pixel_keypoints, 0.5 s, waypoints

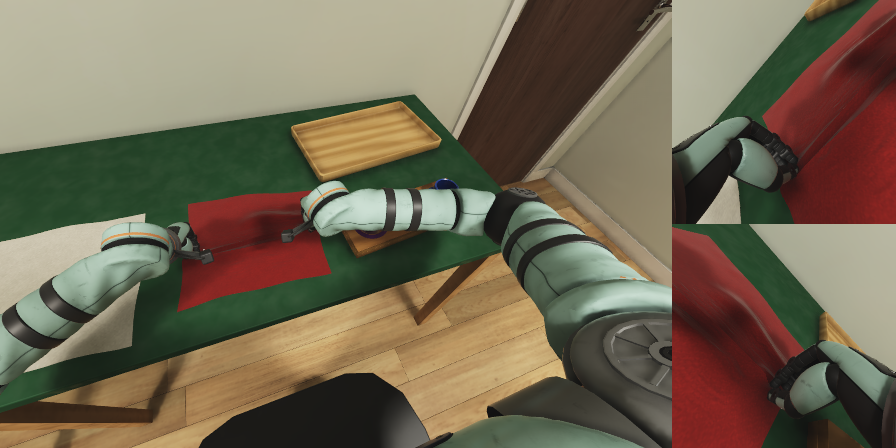R -59 4 635, -7 58 81, -29 -79 54, 2, tips 14 31 103, 18 41 104, 3 50 103. L -300 61 579, -4 57 82, 29 79 -54, 0, tips 13 -34 102, 18 -43 105, 3 -50 103. Base. Camera 531, 5 -58 -81

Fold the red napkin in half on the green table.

R473452508475507509473499503t499503500i499496500m500501502 L333494509358551503358535509t500502501i499503500m500498502 B500500500
